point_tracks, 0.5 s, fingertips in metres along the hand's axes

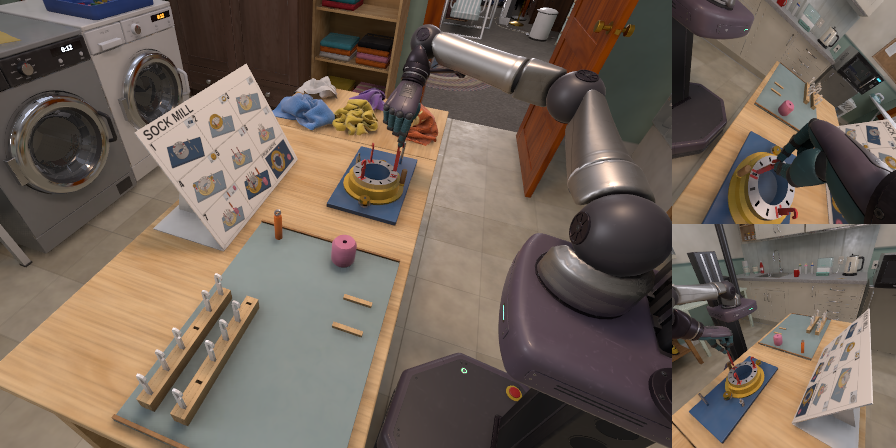R 164 -210 916, -10 77 63, -41 54 -73, 0, tips 15 40 124, 17 55 125, 7 45 62, -10 42 56, -22 42 51. Base. Camera 624, 7 -74 -67
0: (411.0, 92.3, 0.841)
1: (401.4, 138.3, 0.923)
2: (399.1, 141.3, 0.909)
3 thumb: (0.015, 0.040, 0.124)
4 index: (0.017, 0.055, 0.125)
5 middle: (0.007, 0.045, 0.062)
6 ring: (-0.010, 0.042, 0.056)
7 little: (-0.022, 0.042, 0.051)
base: (0.000, 0.000, 0.000)

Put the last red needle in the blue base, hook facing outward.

0: (410.4, 95.0, 0.844)
1: (400.8, 140.5, 0.927)
2: (398.5, 143.5, 0.912)
3 thumb: (0.017, 0.050, 0.121)
4 index: (0.018, 0.045, 0.122)
5 middle: (0.007, 0.045, 0.063)
6 ring: (-0.010, 0.042, 0.057)
7 little: (-0.021, 0.042, 0.051)
